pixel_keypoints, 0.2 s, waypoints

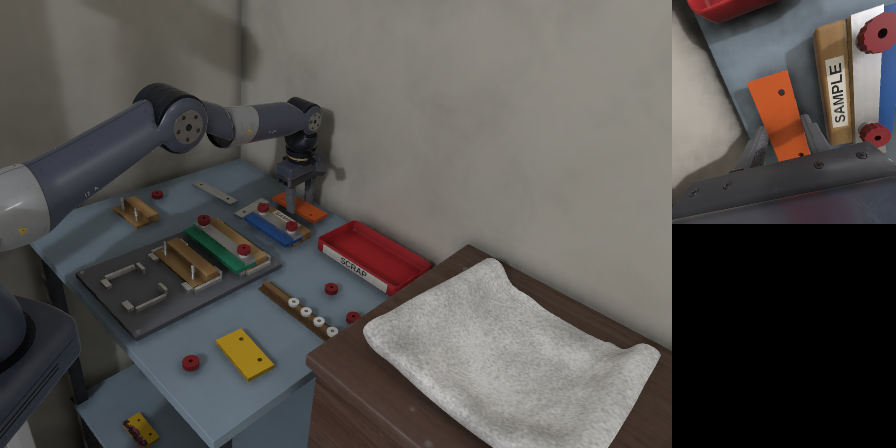R -86 -50 1238, -6 81 58, -66 40 -63, 48. Camera 652, 10 -84 -53

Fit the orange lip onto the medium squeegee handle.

R459384472465446473451461473
